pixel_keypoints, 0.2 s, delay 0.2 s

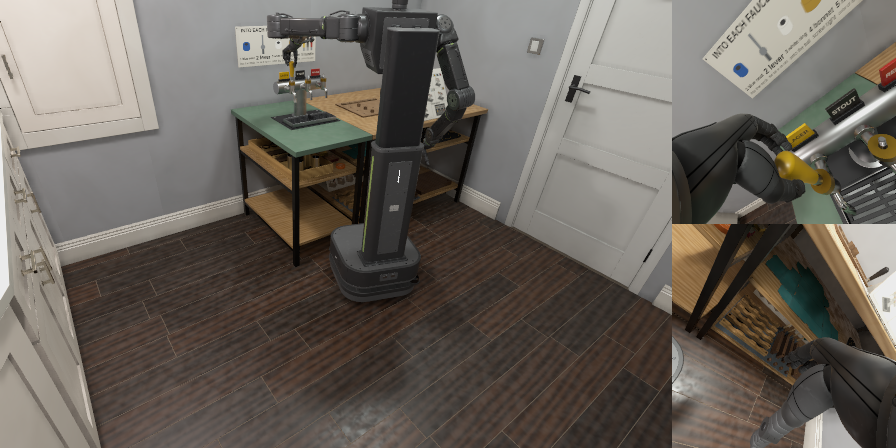R 479 -352 2153, 15 84 52, -40 -43 81, 81, tips 13 -10 103, 18 89 104, 3 90 105, -11 90 102, -24 88 86. L -238 -856 2088, -4 84 55, 69 42 -59, 36, tips 13 -15 105, 20 -64 106, 6 -64 106, -8 -34 55, -18 -33 50. Base. Camera 1515, 5 -84 -55

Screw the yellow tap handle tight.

R584373500590408500580400500t500500500i500500500m500500500r500500500l500500500 L455225500457262504454261496t500492500i500512500m500510500r500499500l500500500 B500500500
